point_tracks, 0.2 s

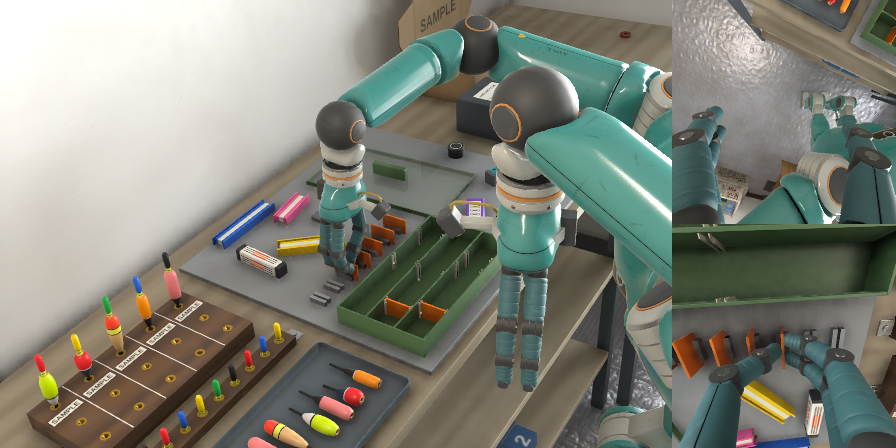R 16 58 1341, 4 85 52, -59 44 -68, 1, tips 0 -10 145, 12 8 147, -12 7 147. L 187 96 837, 9 82 56, 28 -56 78, 126, tips 0 75 145, 12 -74 147, -12 -74 147. Base. Camera 1626, -9 -82 -56
0: (342.5, 193.4, 1.279)
1: (349.1, 256.3, 1.348)
2: (341.5, 262.4, 1.334)
3: (0.000, -0.010, 0.145)
4: (0.012, 0.008, 0.147)
5: (-0.012, 0.007, 0.147)
10: (528.0, 220.7, 0.769)
11: (530.8, 275.2, 0.894)
12: (515.6, 372.1, 0.780)
13: (0.000, 0.075, 0.145)
14: (0.012, -0.074, 0.147)
15: (-0.012, -0.074, 0.147)
base: (0.000, 0.000, 0.000)

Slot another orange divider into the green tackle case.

0: (342.5, 193.3, 1.279)
1: (348.9, 256.2, 1.348)
2: (341.6, 262.2, 1.334)
3: (0.000, 0.005, 0.138)
4: (0.012, -0.003, 0.142)
5: (-0.012, -0.004, 0.141)
10: (527.9, 220.5, 0.769)
11: (530.7, 275.0, 0.894)
12: (515.5, 371.9, 0.780)
